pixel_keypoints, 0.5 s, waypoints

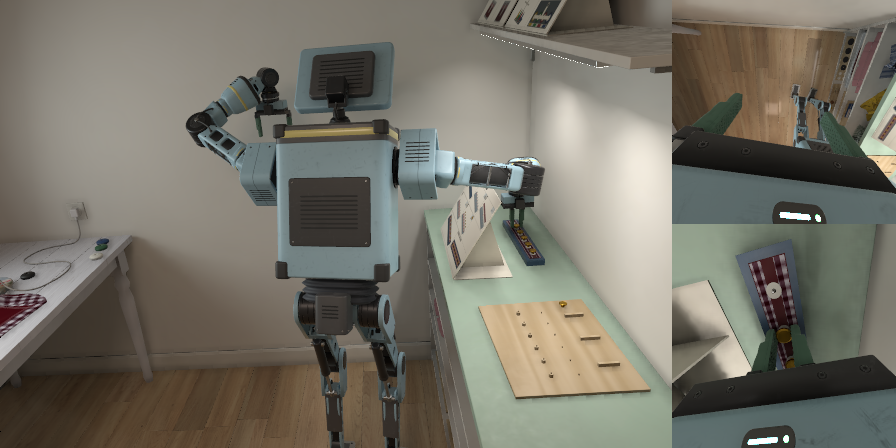R 685 0 2026, 10 92 37, 99 -7 -9, 20. L -232 -348 2044, 9 92 38, 97 1 -26, 110. Base. Camera 1670, -10 -92 -37

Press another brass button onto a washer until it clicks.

R679457501676502501680501502 L434316500 B500500500
